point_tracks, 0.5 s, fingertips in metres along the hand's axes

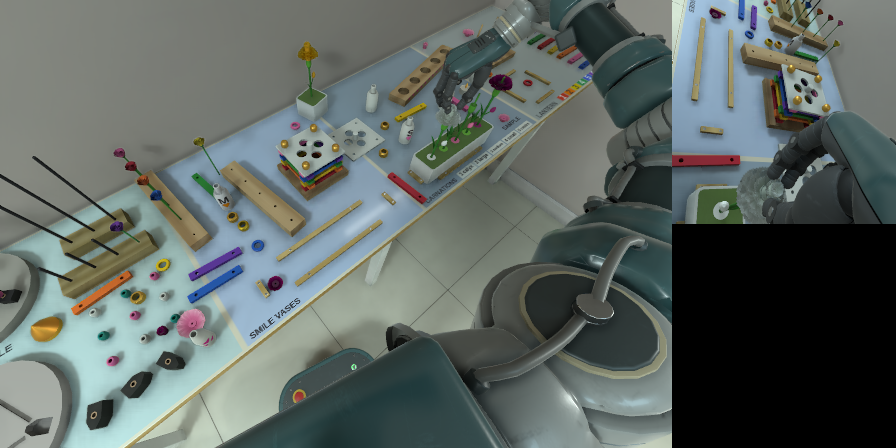R 256 -261 603, 0 49 87, -99 14 -8, 15, tips 15 29 125, 24 59 126, 6 59 125, -10 41 61, -21 40 55. Base. Head -26 60. Camera 618, 0 -49 -87
0: (476.3, 46.1, 0.499)
1: (459.6, 102.9, 0.605)
2: (444.3, 104.5, 0.602)
3 thumb: (0.015, 0.029, 0.125)
4 index: (0.024, 0.059, 0.126)
5 middle: (0.006, 0.059, 0.125)
6 ring: (-0.010, 0.041, 0.061)
7 little: (-0.021, 0.040, 0.055)
base: (0.000, 0.000, 0.000)
head: (-0.450, 1.051)

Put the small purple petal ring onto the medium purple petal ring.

0: (479.2, 27.6, 0.462)
1: (467.8, 90.3, 0.570)
2: (437.2, 94.8, 0.563)
3 thumb: (0.015, 0.012, 0.125)
4 index: (0.024, 0.080, 0.126)
5 middle: (0.006, 0.079, 0.125)
6 ring: (-0.010, 0.040, 0.064)
7 little: (-0.021, 0.039, 0.058)
